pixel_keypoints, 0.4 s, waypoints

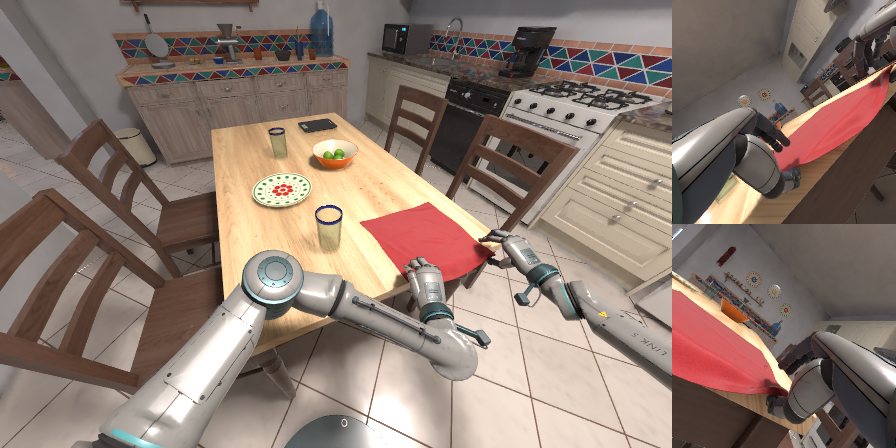R 451 74 675, -19 4 98, -17 -98 1, 40, tips 15 20 122, 21 74 123, 4 75 123, -12 74 119, -28 75 107. L 227 141 602, 3 7 100, -3 100 -7, 34, tips 15 -22 122, 21 -72 123, 4 -72 123, -12 -71 120, -27 -73 108. Camera 538, 0 -73 -69

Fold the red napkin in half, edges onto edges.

R688538499650548497647524500t500507500i500493500m500493500r500494500l501494500 L602591499583591499583566499t500496500i500507500m500506500r500506500l499506500
